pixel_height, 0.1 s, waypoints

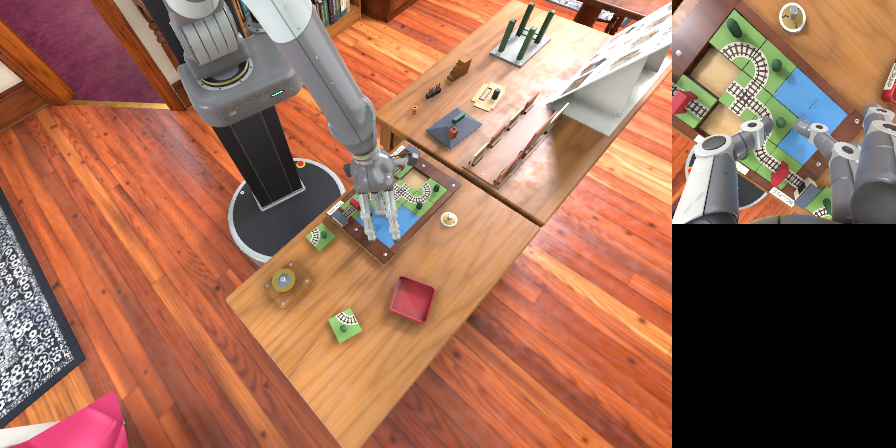R 67 696 410, 28 96 -11, -14 -7 -99, 26, tips 0 -26 176, 30 108 170, 0 23 178, -30 106 171. Base. Camera 753, -8 89 45, 100 9 0

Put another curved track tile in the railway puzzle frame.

R385201064499500500504t500498500i500512491m500502500r500513491 B499500500
